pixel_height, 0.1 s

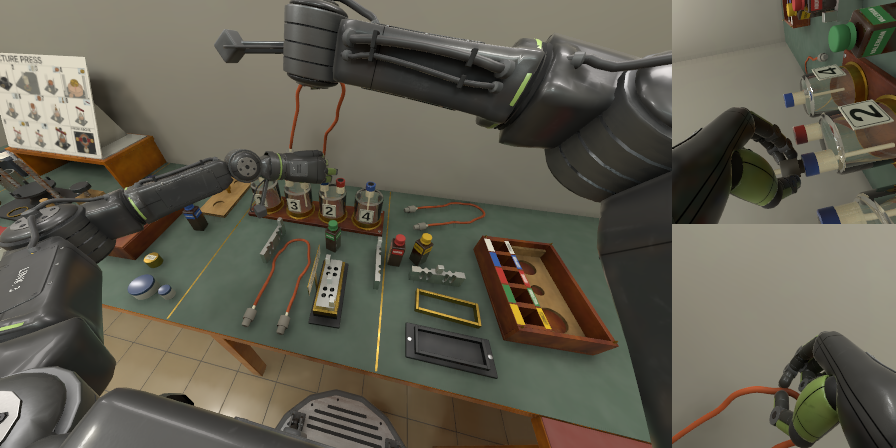R -39 98 509, -2 71 71, 0 -71 71, 0, tips 17 33 108, 19 51 109, 7 45 63, -10 43 56, -22 42 51. L -33 341 538, 32 48 81, -94 12 31, 16, tips 15 -28 125, 24 -57 125, 7 -60 125, -10 -42 56, -22 -42 51. Base. Head 13 45. Camera 510, 0 71 71, 100 0 0

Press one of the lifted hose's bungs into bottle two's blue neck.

R314071412t501508495i502492495m500500500r500500500l501500500 L322174164499500501486t503474491i497513494m499513494r500500500l500500500 B500500500 E499500
